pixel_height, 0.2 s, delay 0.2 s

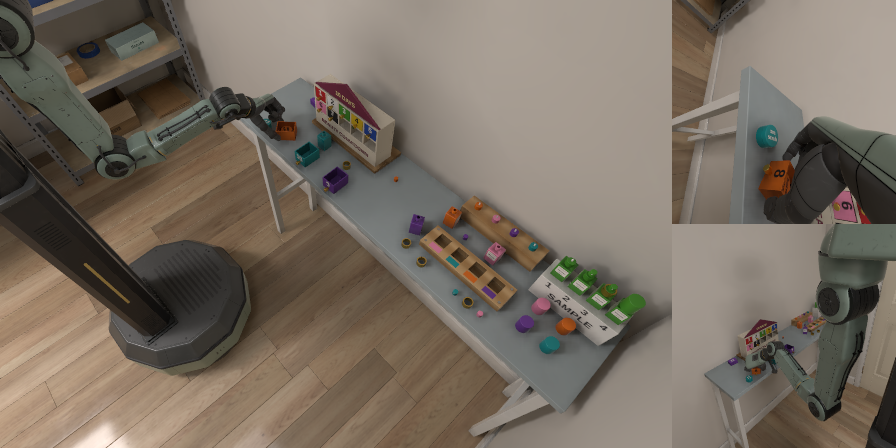R -217 975 1040, 53 85 -4, 7 0 100, 39, tips 19 16 149, 20 96 150, 8 53 89, -13 48 80. Base. Camera 1008, -2 83 55, 100 2 0

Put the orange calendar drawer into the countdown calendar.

R277127033500500500488t500508500i500491500m500500500r500500500
